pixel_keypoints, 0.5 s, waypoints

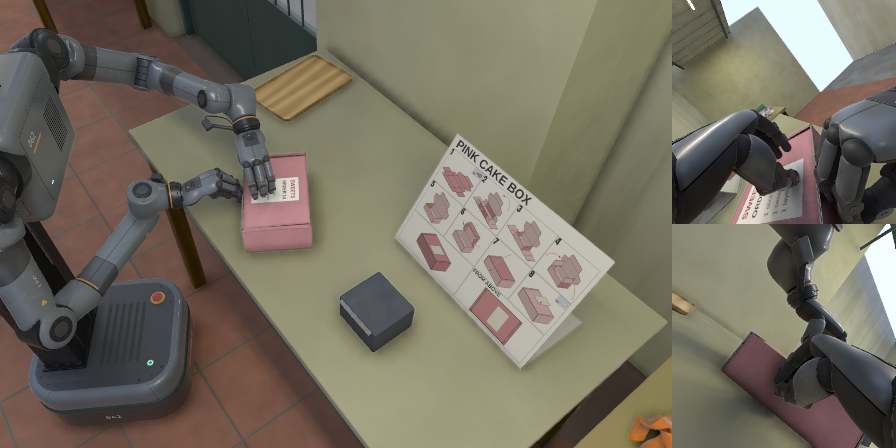R -252 -79 1430, 68 29 68, 68 -61 -42, 0, tips 16 42 123, 24 53 124, 6 51 123, -13 51 121. L -190 -82 1361, 15 88 45, -30 -40 87, 27, tips 18 -24 124, 25 -68 124, 6 -68 124, -14 -68 121. Base. Camera 1107, 0 -63 -77

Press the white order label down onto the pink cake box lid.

R360427501398456501403449501t500503499i500498499m500501501r499501500 L413372496422438498426449493t500502500i500500500m500500500r500500500
